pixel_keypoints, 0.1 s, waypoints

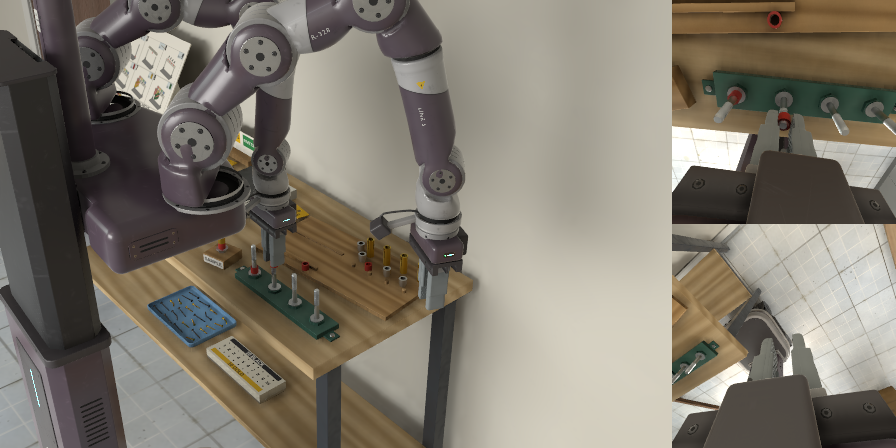R 150 113 1306, -1 86 52, 29 50 -82, 20. L -124 65 1651, -2 86 51, 59 42 -69, 15. Base. Camera 1749, 0 -86 -52

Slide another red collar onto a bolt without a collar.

R600509500 L436496513441575516436568509 B501500500
